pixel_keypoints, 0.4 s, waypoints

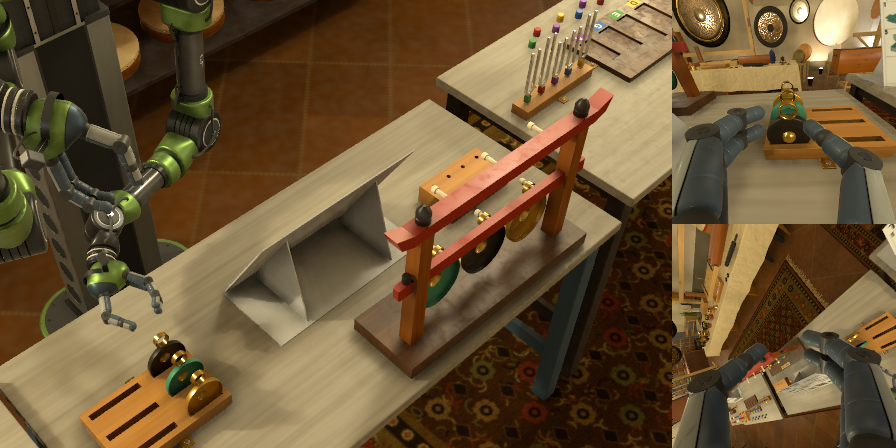R -290 -48 1253, 64 65 41, -77 51 39, 40, tips 0 -28 145, 12 28 147, -12 29 146. L -380 178 1850, 69 59 -41, -72 59 -36, 42, tips 0 30 145, 12 -29 147, -12 -29 147. Base. Camera 1587, 1 -69 -72

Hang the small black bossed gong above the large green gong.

R214352500300425499267463501t500500500i500500500m500500500 L282605493305678492331645493t500500500i500500500m500501500 B500500500
